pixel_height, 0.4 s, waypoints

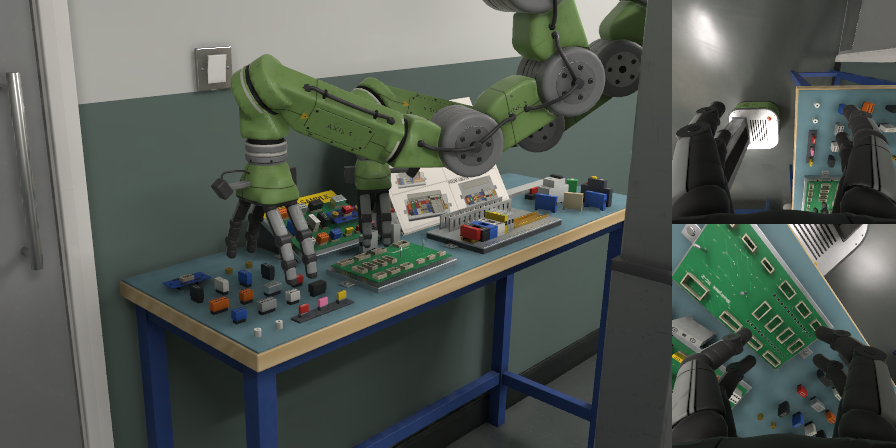R 71 454 1424, 4 100 0, 5 -1 -100, 70, tips 18 -43 147, 18 43 147, -18 43 147, -18 -43 147. L -101 382 1072, 0 100 0, -66 0 75, 126, tips 18 74 147, 18 -74 147, -18 -74 147, -18 74 147. Base. Camera 545, 0 29 96, 100 1 0

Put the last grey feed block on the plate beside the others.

R374219087500558496499t500500500i500500500m500500500r500500500 L269259163499500499500 B500500500
